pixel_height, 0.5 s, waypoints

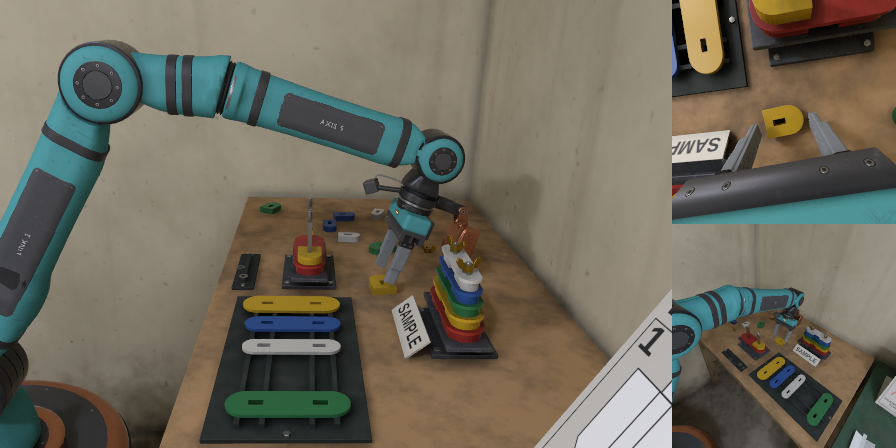R 106 426 983, -33 94 -4, -14 0 99, 67. Camera 465, 1 33 94, 100 -3 0

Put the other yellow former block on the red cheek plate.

R385279016500500500500
